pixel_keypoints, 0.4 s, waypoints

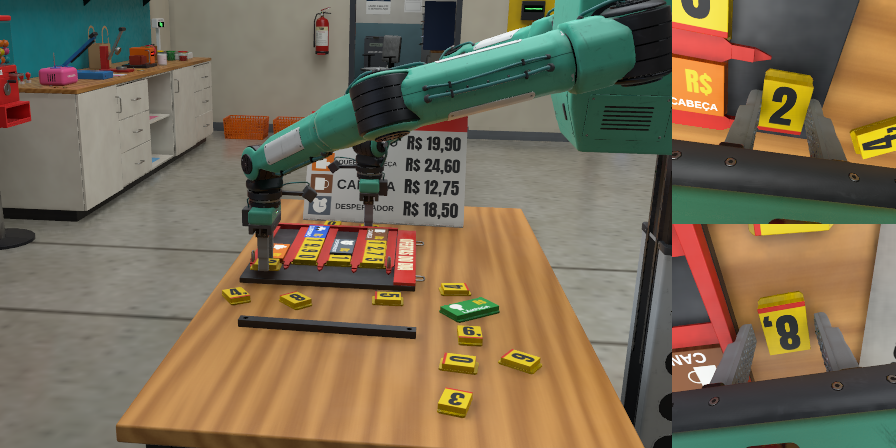R 82 0 1877, -1 96 28, 6 -28 96, 54. L -145 76 1540, -1 96 28, -10 28 -95, 39. Base. Camera 1403, 1 -96 -28

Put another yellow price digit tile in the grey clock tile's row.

R532433501531507507532497496 L431474507428566503434549512 B500500500
